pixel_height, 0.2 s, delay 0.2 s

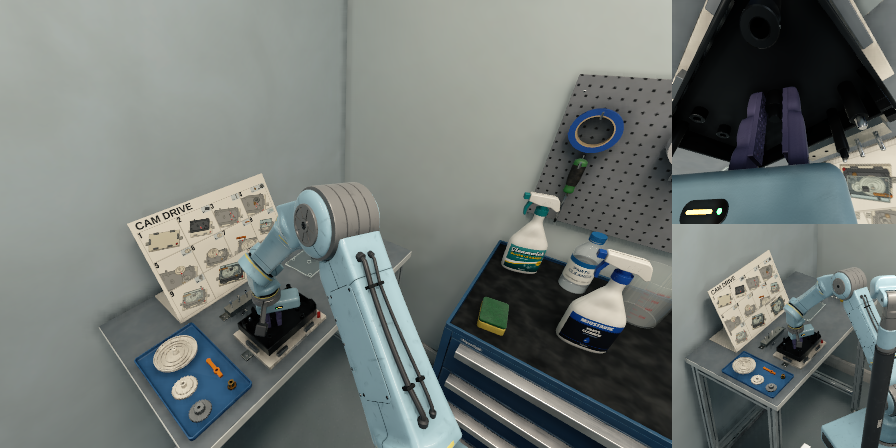R -169 635 533, 0 100 1, -96 0 -27, 15. Base. Camera 683, 0 53 85, 100 0 0

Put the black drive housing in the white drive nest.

R270322042500501500485 B500500500
